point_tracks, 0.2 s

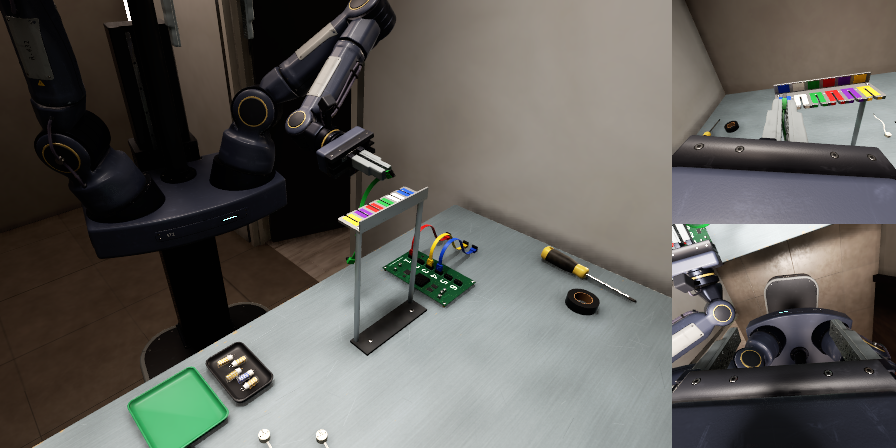R -200 -308 715, 1 84 54, -86 28 -43, 110. L 84 -96 796, 66 46 -59, -74 53 -41, 5. Camera 617, -1 -84 -53
0: (199.3, -53.9, 0.651)
1: (249.6, 29.6, 0.744)
2: (171.4, 37.3, 0.687)
10: (337.1, 146.5, 0.867)
11: (376.4, 173.3, 0.791)
12: (386.0, 166.6, 0.801)

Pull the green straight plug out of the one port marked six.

0: (199.1, -53.9, 0.651)
1: (249.6, 29.6, 0.744)
2: (171.3, 37.3, 0.687)
10: (332.5, 153.2, 0.860)
11: (373.0, 176.8, 0.780)
12: (380.8, 172.6, 0.791)
